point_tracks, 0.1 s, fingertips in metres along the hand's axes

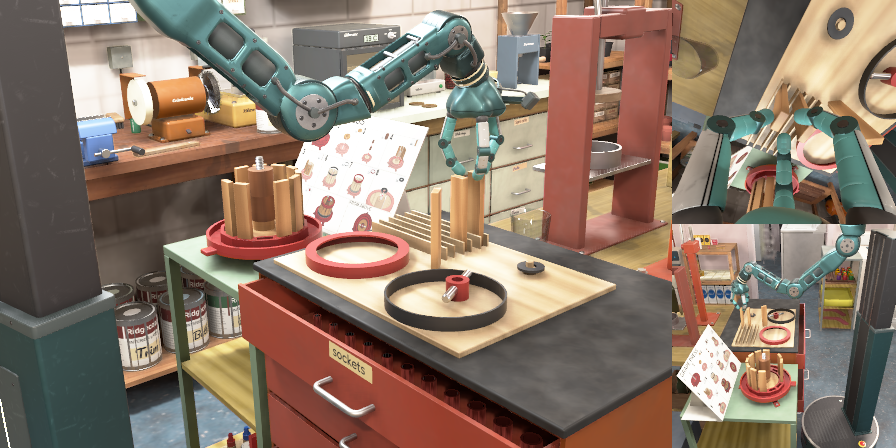R 238 -96 1303, 4 95 31, -81 21 -55, 29, tips 0 -23 152, 20 11 152, -20 11 153. Base. Camera 481, -4 -95 -32
0: (474.5, 97.7, 1.266)
1: (482.9, 165.0, 1.317)
2: (462.9, 169.9, 1.290)
3 thumb: (0.000, -0.023, 0.152)
4 index: (0.020, 0.011, 0.152)
5 middle: (-0.020, 0.011, 0.153)
base: (0.000, 0.000, 0.000)

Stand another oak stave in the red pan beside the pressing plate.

0: (474.0, 105.5, 1.270)
1: (482.7, 172.2, 1.321)
2: (462.4, 177.3, 1.294)
5 middle: (-0.020, 0.012, 0.152)
